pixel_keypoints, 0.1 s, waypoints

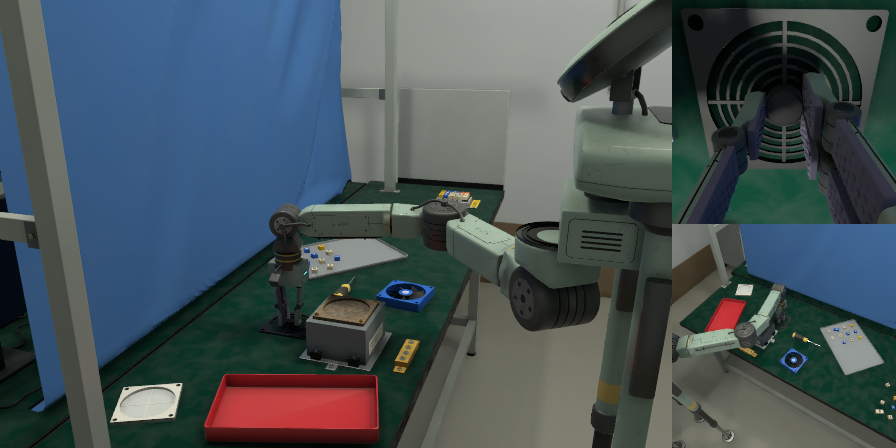R -110 225 1518, 2 95 32, -93 -10 34, 23. Base. Camera 712, -2 -95 -31

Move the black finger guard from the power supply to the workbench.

R452568501464639499445634501 B501500500
